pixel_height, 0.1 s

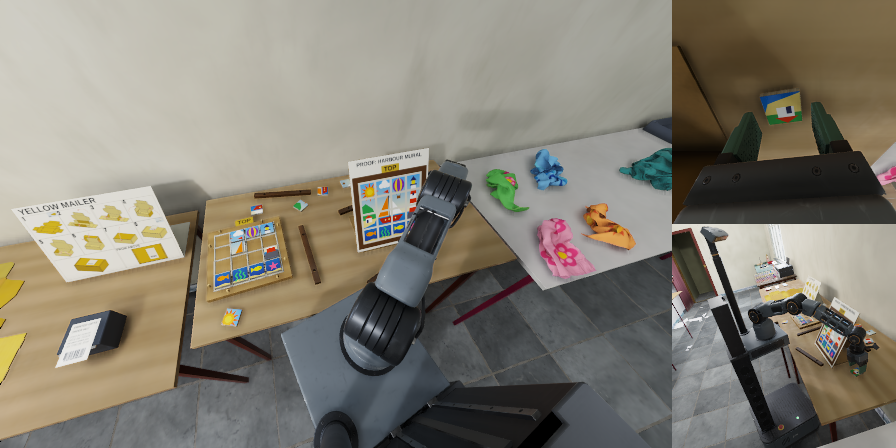R 412 710 628, 1 100 -1, 90 0 43, 62. Base. Camera 753, 0 80 60, 100 0 0

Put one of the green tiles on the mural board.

R431209025500502500500 B500500500
